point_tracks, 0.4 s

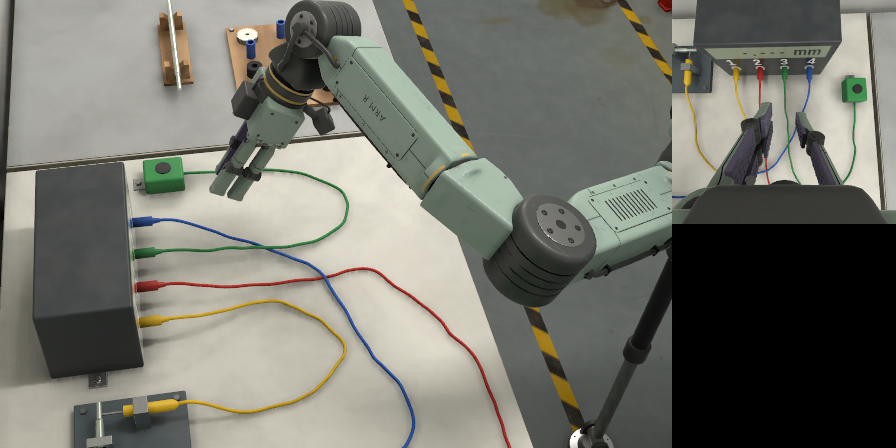R -140 -64 1307, -51 67 54, -18 -70 69, 30. Base. Camera 1876, 3 -68 -73
0: (271.5, 106.9, 1.242)
1: (230.2, 186.8, 1.290)
2: (226.0, 161.4, 1.324)
base: (0.000, 0.000, 0.000)

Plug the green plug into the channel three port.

0: (289.8, 97.1, 1.231)
1: (246.5, 176.3, 1.282)
2: (241.8, 150.0, 1.315)
